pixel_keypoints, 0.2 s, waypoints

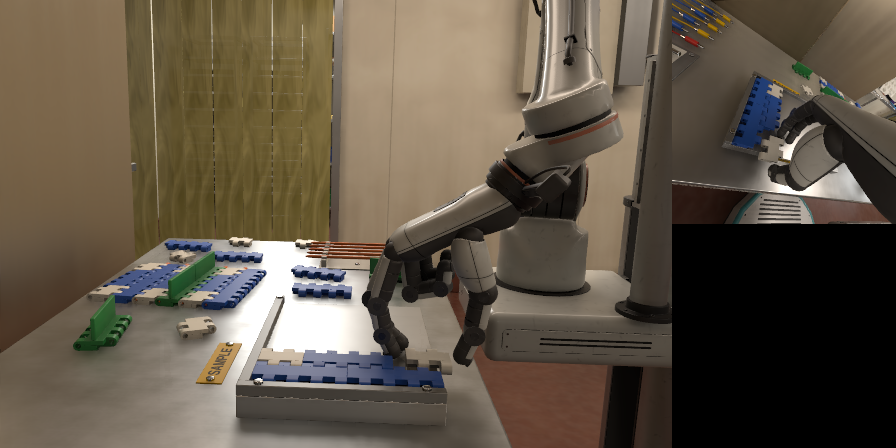R 107 138 718, -2 98 20, -95 -8 30, 56, tips 21 27 177, 34 107 178, 9 102 178, -14 58 86, -32 58 76. Base. Camera 315, 2 -98 -19

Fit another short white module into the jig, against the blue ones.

R600524497625684499557665500t501501500i500503499m500501500r500500503l502498506
